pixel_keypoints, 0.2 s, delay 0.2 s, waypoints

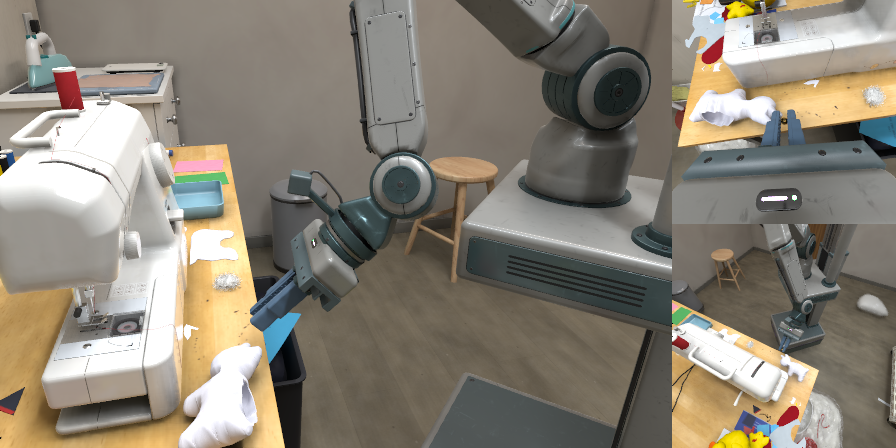R -87 107 609, -73 66 17, -16 -41 90, 9. Camera 405, 0 -91 -41

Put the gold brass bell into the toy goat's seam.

R537600375446710373444687371
